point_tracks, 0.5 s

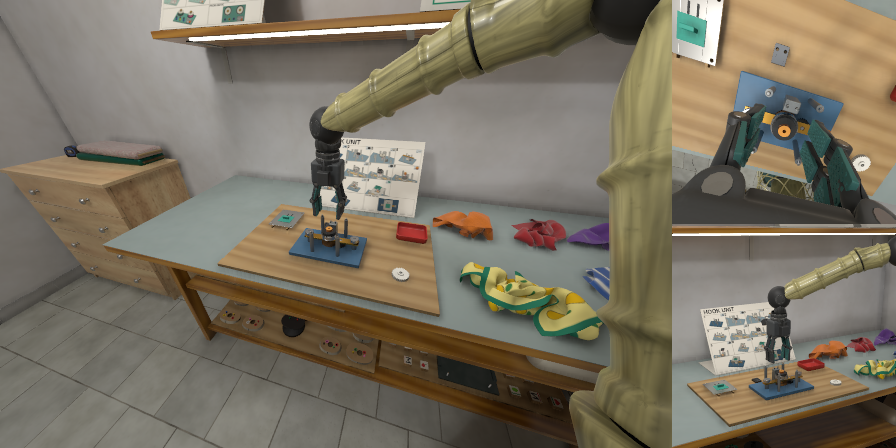R -22 -44 670, 0 84 54, 96 15 -23, 58. Base. Head -7 32. Camera 467, 0 -84 -54
0: (327.1, 169.2, 0.605)
1: (315.5, 206.6, 0.679)
2: (340.3, 210.0, 0.661)
base: (0.000, 0.000, 0.000)
head: (-0.123, 0.566)

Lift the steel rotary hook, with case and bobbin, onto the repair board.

0: (327.6, 181.3, 0.603)
1: (315.9, 217.7, 0.676)
2: (340.8, 221.4, 0.658)
